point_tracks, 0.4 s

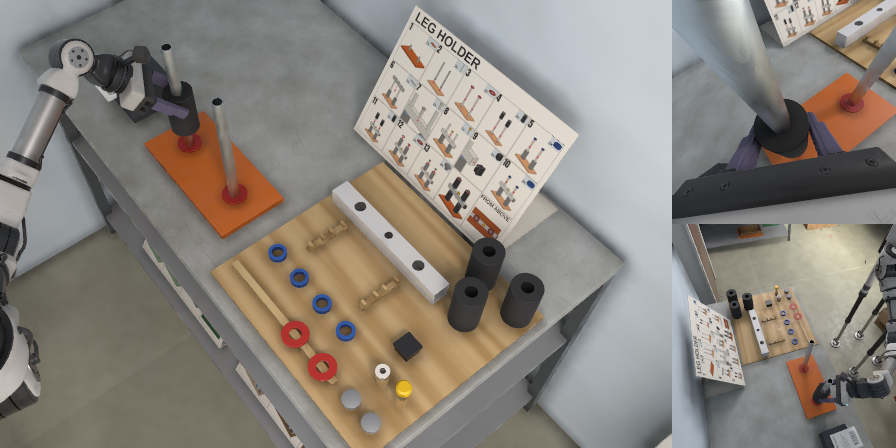R -309 -245 1496, 73 23 64, 22 81 -54, 57. Camera 2039, 0 -55 -83
0: (123.2, 77.3, 1.419)
1: (176.4, 84.8, 1.517)
2: (180.6, 113.1, 1.475)

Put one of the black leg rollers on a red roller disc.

0: (129.1, 94.8, 1.459)
1: (180.7, 102.4, 1.554)
2: (184.5, 127.3, 1.518)
